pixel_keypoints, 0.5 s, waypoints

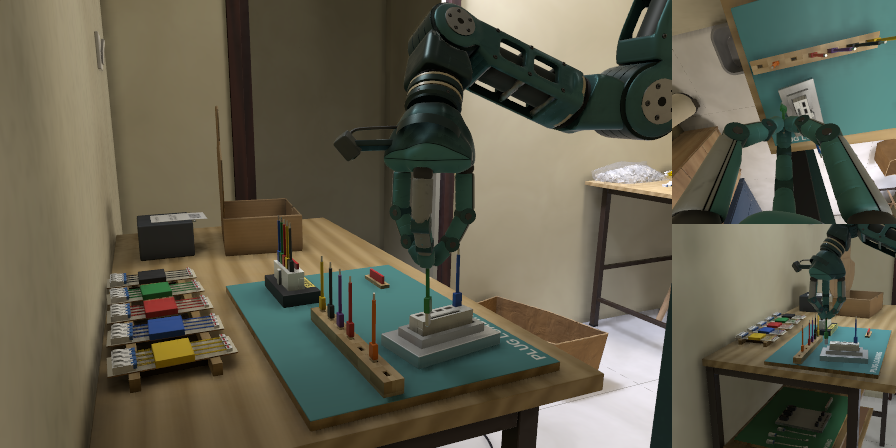R 102 32 584, 1 98 21, 34 -20 92, 0, tips 0 -9 152, 7 4 152, -7 4 152. Base. Camera 302, -1 -98 -21

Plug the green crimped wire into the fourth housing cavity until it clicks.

R610364545601523544612518542t500505498i494496496m506496497 B500500501
